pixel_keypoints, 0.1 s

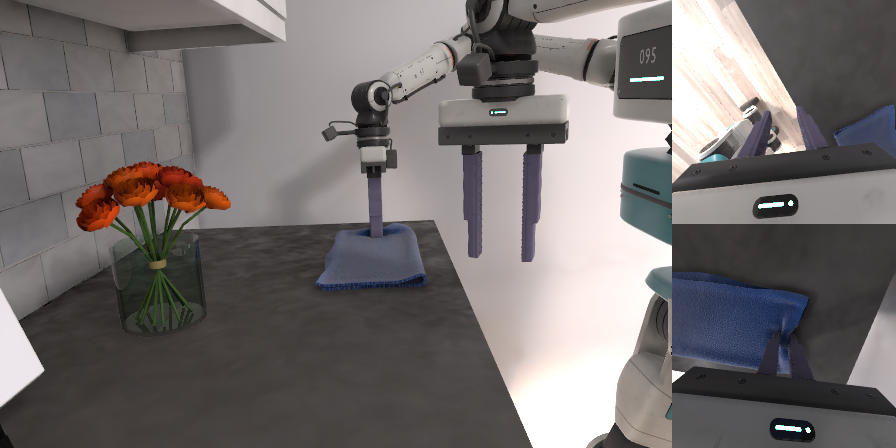R 81 13 1065, 5 99 15, 9 -16 98, 16. L 188 26 608, 6 97 23, -89 -5 45, 46. Camera 276, -6 -97 -23

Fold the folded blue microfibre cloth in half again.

R538421495540514500540509492 L664375501
